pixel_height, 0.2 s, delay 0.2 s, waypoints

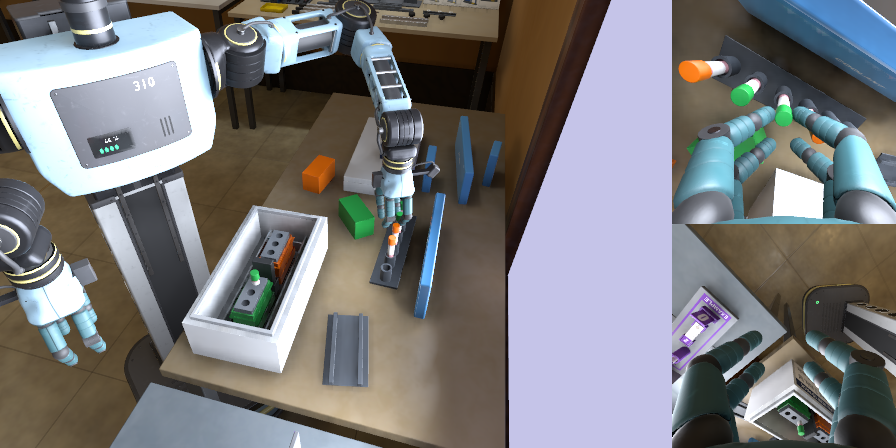R -362 545 374, 0 100 0, -55 0 84, 41, tips 19 -29 131, 19 29 131, -19 29 131, -19 -29 131. L 122 650 754, 0 100 0, 20 0 -98, 15, tips 19 15 131, 19 -16 131, -19 -16 131, -19 15 131. Base. Camera 735, 0 66 75, 100 0 0

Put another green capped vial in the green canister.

R079335189499500500499i500500500m500500500r500500500 L391216085500499500485t500493498i500510497m500510497r500490497 B500500500
